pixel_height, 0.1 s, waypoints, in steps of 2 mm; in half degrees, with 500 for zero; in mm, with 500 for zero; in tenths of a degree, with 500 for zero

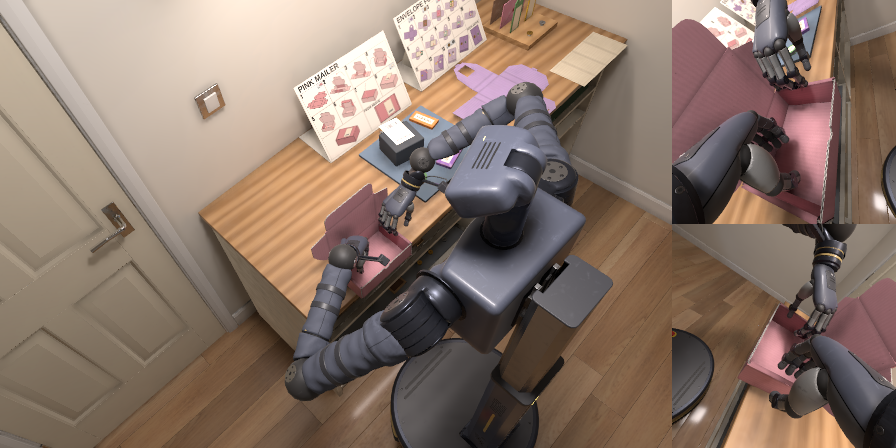R 63 1276 866, 0 99 -12, -76 -8 -64, 33, tips 15 23 124, 21 71 126, 4 70 125, -12 71 121, -27 87 109. L -57 1285 757, 4 100 1, -18 1 -98, 43, tips 15 -18 124, 21 -76 125, 4 -76 125, -13 -77 122, -27 -79 109. Base. Camera 2184, -9 82 57, 99 11 0

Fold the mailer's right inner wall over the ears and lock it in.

R401224456499500500499t500501500i500499500m500500500r500500500l500494500 L360267430500515505499t500499500i500500500m500501500r500500500l500500500 B499500500
